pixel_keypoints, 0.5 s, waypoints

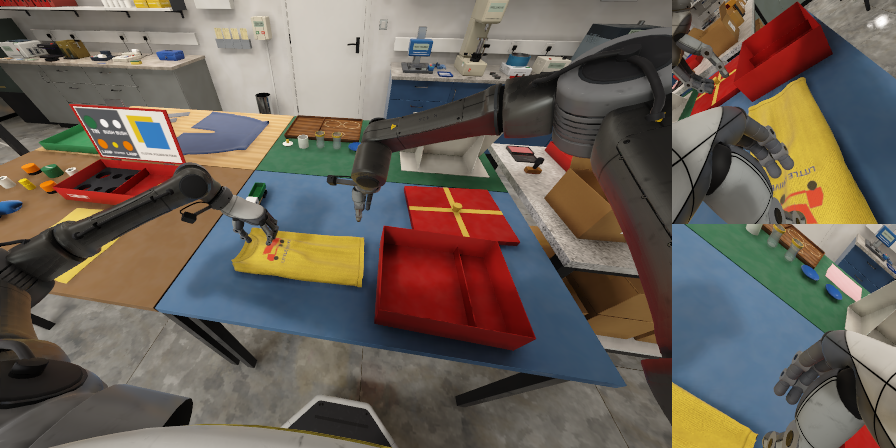R 70 -38 694, -2 76 65, 14 -64 75, 37, tips 14 24 134, 24 78 135, 6 78 135, -11 78 132. L -232 47 671, -1 70 72, -100 2 -3, 43, tips 14 -21 134, 25 -80 135, 7 -80 135, -11 -81 131. Base. Head 9 46. Camera 627, 0 -69 -72

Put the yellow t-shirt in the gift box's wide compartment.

R525429500521488505522473495t500500500i500500500m500500500r500499500 L410488479413529488433532476t500500500i500500500m500500500r500500500 B500500500 E500500
